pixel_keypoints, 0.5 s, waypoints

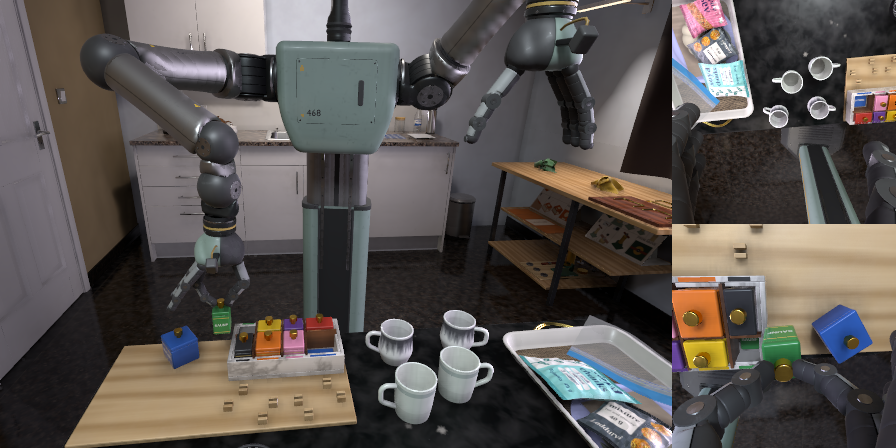R -233 151 768, -9 94 33, -98 -2 -21, 11, tips 0 -16 144, 23 87 141, 0 13 146, -23 89 140. L 273 -129 548, -2 93 36, -100 -4 3, 126, tips 0 76 145, 23 -74 147, 0 -74 147, -23 -74 147. Base. Camera 1322, 2 -93 -35

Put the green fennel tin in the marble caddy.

R410523534413602529403602534t500510496i500494503m500485493r500500500 L706229499 B500500500
